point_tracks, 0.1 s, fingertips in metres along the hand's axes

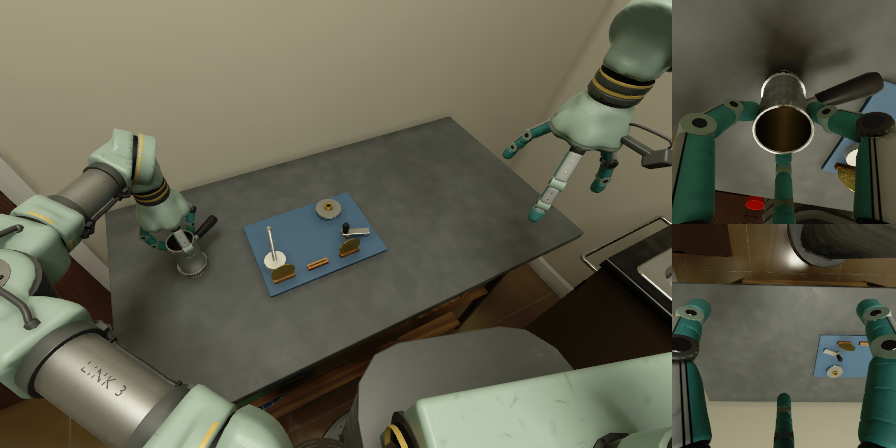R 341 -68 534, -4 63 78, -100 -7 0, 142, tips 0 -82 147, 71 41 147, -71 41 147. L -336 40 717, -3 62 78, 30 -74 60, 50, tips 0 33 145, 29 -17 145, -28 -17 145. Base. Camera 697, 4 -62 -78
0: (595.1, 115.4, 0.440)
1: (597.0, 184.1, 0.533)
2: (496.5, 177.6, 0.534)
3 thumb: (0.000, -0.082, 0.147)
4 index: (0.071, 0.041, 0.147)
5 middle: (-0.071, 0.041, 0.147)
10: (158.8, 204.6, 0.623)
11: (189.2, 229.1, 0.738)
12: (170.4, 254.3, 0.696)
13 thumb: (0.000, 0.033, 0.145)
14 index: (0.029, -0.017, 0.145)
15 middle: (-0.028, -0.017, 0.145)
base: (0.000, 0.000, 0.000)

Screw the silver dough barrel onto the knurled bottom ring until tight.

0: (594.4, 115.2, 0.441)
1: (596.4, 183.9, 0.534)
2: (496.0, 177.4, 0.534)
10: (161.7, 209.3, 0.634)
11: (194.4, 239.2, 0.738)
12: (169.5, 251.1, 0.717)
13 thumb: (0.000, -0.001, 0.129)
14 index: (-0.012, 0.008, 0.118)
15 middle: (0.012, 0.007, 0.118)
